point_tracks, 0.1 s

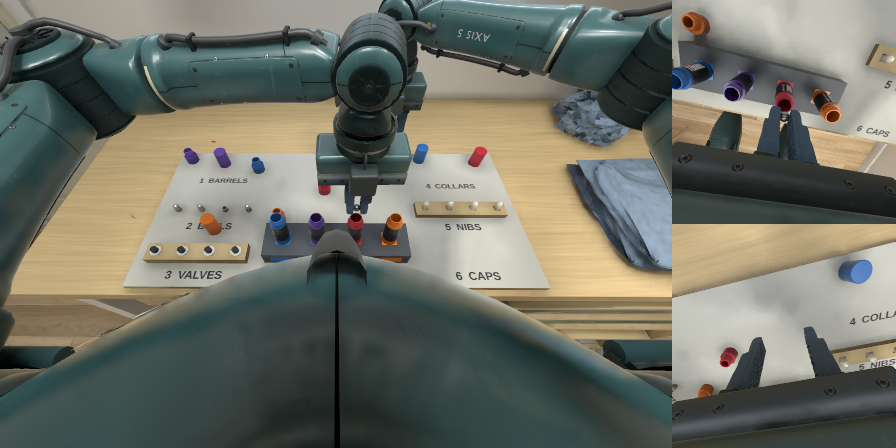R 99 -187 545, 0 54 84, 100 0 0, 46. L 33 -30 405, 1 53 85, 100 -1 0, 10. Base. Head 0 57. Camera 479, 0 -54 -84
0: (392.4, 77.2, 0.444)
1: (366.3, 134.9, 0.545)
2: (397.6, 134.7, 0.545)
10: (362.1, 143.5, 0.304)
11: (365.6, 204.0, 0.405)
12: (346.3, 204.2, 0.405)
base: (0.000, 0.000, 0.000)
head: (0.002, 0.999)

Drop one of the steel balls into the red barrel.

0: (392.2, 77.2, 0.444)
1: (366.2, 134.9, 0.545)
2: (397.5, 134.8, 0.545)
10: (361.9, 149.2, 0.311)
11: (362.2, 207.3, 0.413)
12: (349.6, 207.5, 0.413)
